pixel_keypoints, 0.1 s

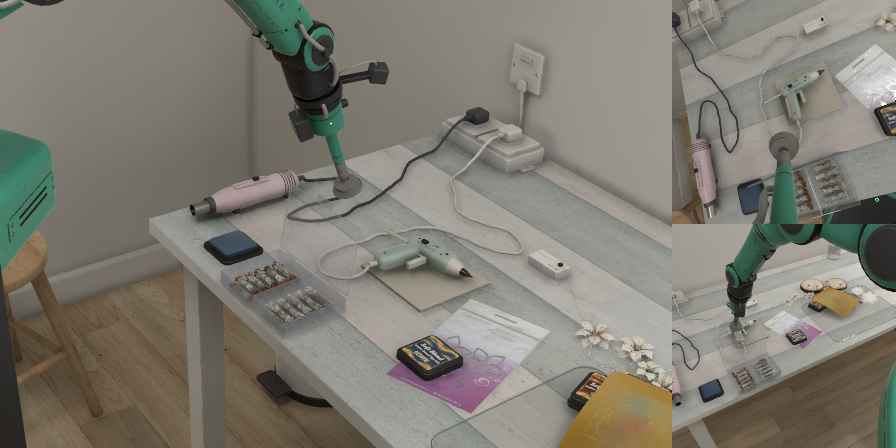R 17 -53 1641, 22 67 71, 35 62 -70, 40. Camera 1702, 3 -86 -51

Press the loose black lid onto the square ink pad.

R492379508503446507517483508
